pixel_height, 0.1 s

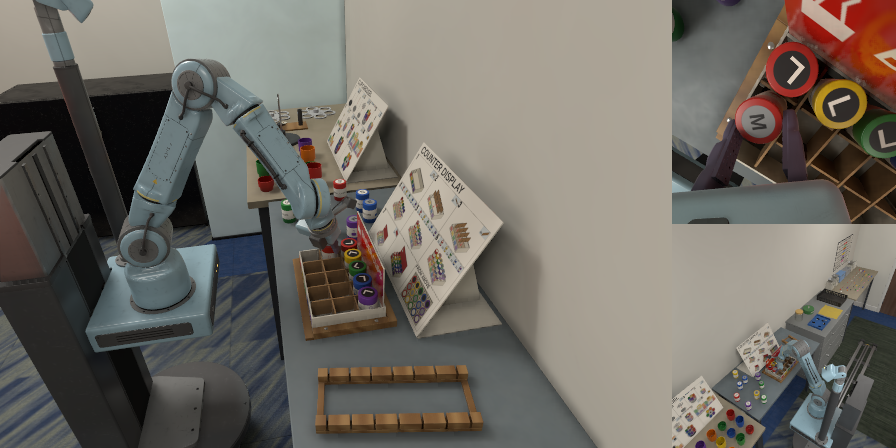R -28 622 904, 24 91 34, 82 0 -57, 41. Base. Camera 694, -2 52 85, 100 4 0

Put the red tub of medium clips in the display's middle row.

R333249066500500500491
